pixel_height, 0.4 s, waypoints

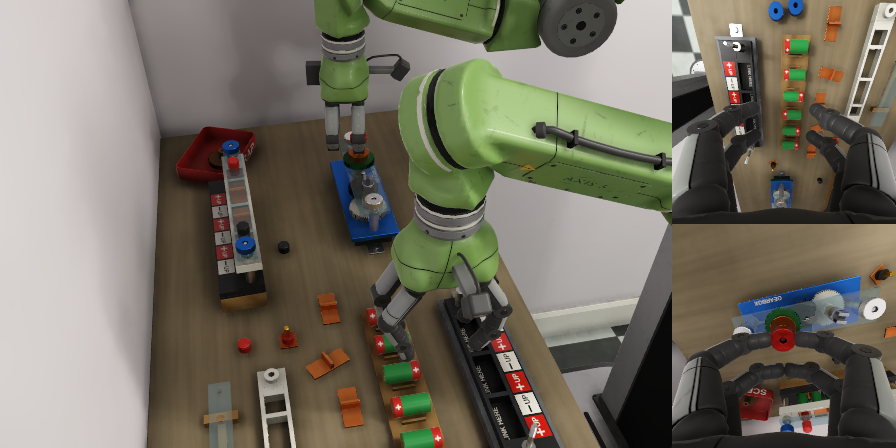R -2 576 842, 0 100 0, -2 0 -100, 18, tips 19 -18 131, 18 17 131, -18 7 128, -18 -7 127. L 86 533 441, 0 100 0, -99 0 -17, 55, tips 18 36 146, 18 -36 146, -18 -36 147, -18 36 146. Base. Camera 683, -2 66 75, 100 3 0

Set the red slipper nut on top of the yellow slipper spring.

R351136107500613500485t500506497i500492497m500501500r500500501 L436329150500500500501t500500500m500500500 B500500500
